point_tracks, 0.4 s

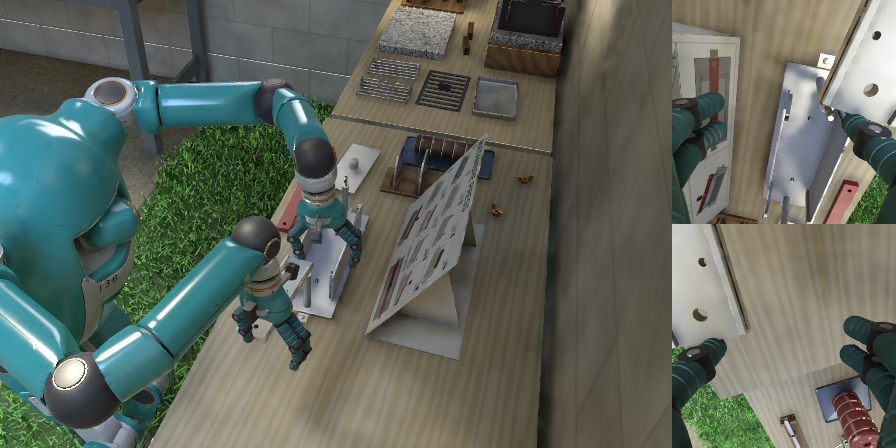R -106 205 1095, 4 77 63, 86 30 -42, 84, tips 0 -51 145, 12 50 147, -12 50 147. L -18 61 1255, 8 73 67, -99 -4 16, 85, tips 0 52 145, 12 -50 147, -12 -50 147. Base. Camera 1066, 3 -74 -67
0: (263.6, 295.1, 1.019)
1: (246.5, 334.1, 1.117)
2: (297.6, 357.4, 1.073)
3: (0.000, -0.051, 0.145)
4: (0.012, 0.050, 0.147)
5: (-0.012, 0.050, 0.147)
10: (319.9, 207.7, 1.174)
11: (299.1, 253.3, 1.263)
12: (353.0, 256.0, 1.246)
13: (0.000, 0.052, 0.145)
14: (0.012, -0.050, 0.147)
15: (-0.012, -0.050, 0.147)
base: (0.000, 0.000, 0.000)

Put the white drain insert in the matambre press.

0: (264.1, 292.7, 1.020)
1: (247.2, 330.9, 1.120)
2: (298.6, 355.2, 1.074)
3: (0.000, -0.053, 0.145)
4: (0.012, 0.051, 0.147)
10: (318.9, 208.3, 1.171)
11: (297.0, 254.6, 1.259)
12: (352.9, 256.9, 1.243)
13: (0.000, 0.055, 0.146)
14: (0.012, -0.051, 0.147)
15: (-0.012, -0.051, 0.147)
base: (0.011, 0.013, 0.028)
